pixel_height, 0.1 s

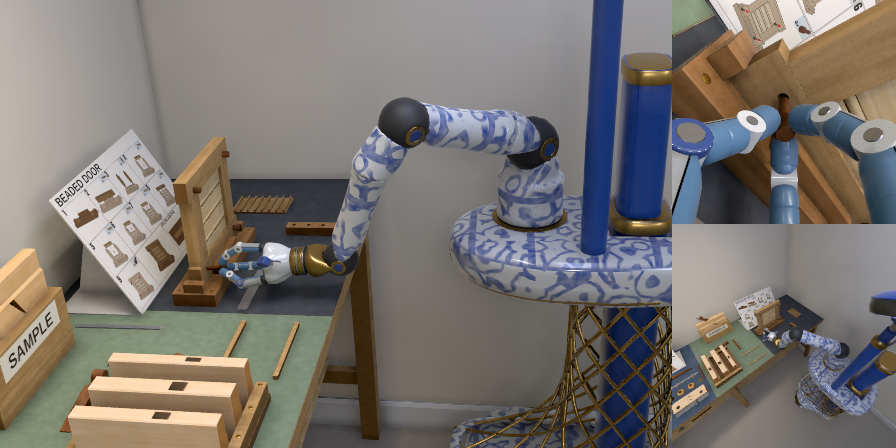R -298 844 1592, -98 10 18, 10 -50 86, 9, tips 0 -11 146, 10 6 146, -12 7 146. Base. Camera 908, -3 43 90, 100 8 0

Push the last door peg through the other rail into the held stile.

R223267063500500500491t500509495i487492492m514493491 B500500500
